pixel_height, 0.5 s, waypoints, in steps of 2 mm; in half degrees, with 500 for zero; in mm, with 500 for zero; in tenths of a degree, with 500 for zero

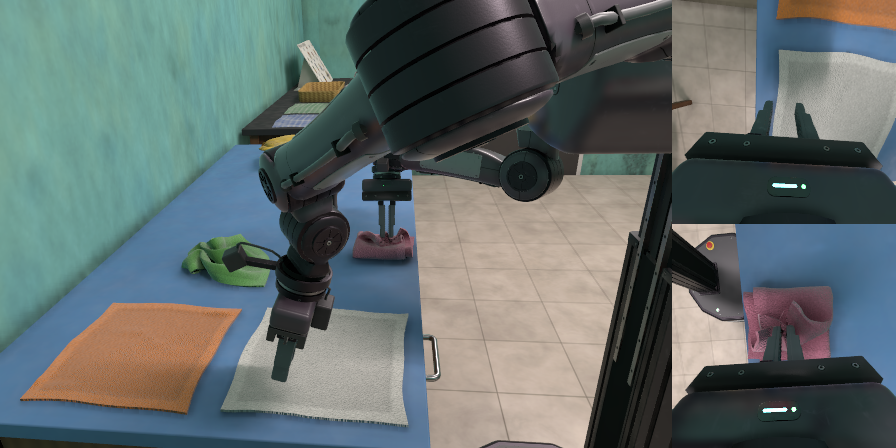R 96 486 1032, -4 91 -42, -99 0 10, 7. L -89 440 539, -26 97 3, 12 0 99, 32. Base. Camera 1285, -2 41 91, 100 4 0

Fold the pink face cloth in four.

R386230401500500500517 L283360422 B500500500
